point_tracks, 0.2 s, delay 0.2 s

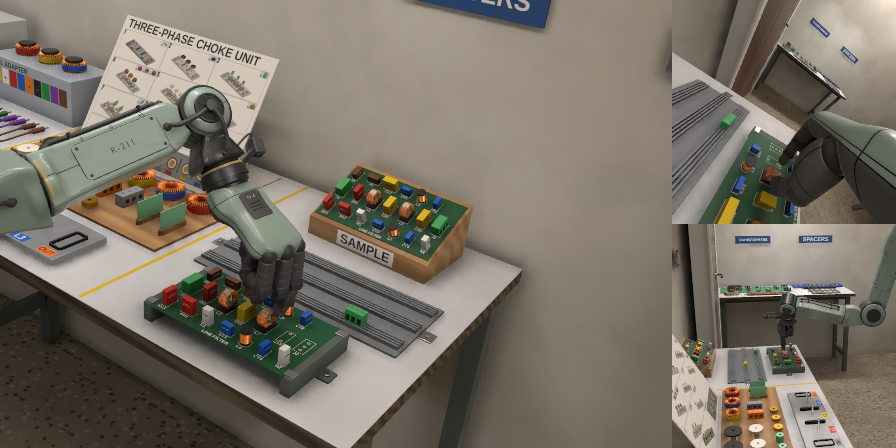R -93 103 1004, -8 91 42, 76 32 -57, 11, tips 20 35 148, 21 76 151, 8 54 81, -14 50 73. Base. Camera 628, 12 -89 -45
0: (271.1, 218.4, 0.954)
1: (259.7, 293.7, 1.012)
2: (275.4, 302.2, 0.995)
3: (0.020, 0.035, 0.148)
4: (0.021, 0.076, 0.151)
5: (0.008, 0.054, 0.081)
6: (-0.014, 0.050, 0.073)
base: (0.000, 0.000, 0.000)

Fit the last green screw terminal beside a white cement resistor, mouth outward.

0: (271.4, 216.4, 0.953)
1: (260.0, 292.0, 1.011)
2: (275.4, 300.3, 0.994)
3: (0.019, 0.036, 0.148)
4: (0.021, 0.077, 0.150)
5: (0.007, 0.053, 0.086)
6: (-0.013, 0.049, 0.080)
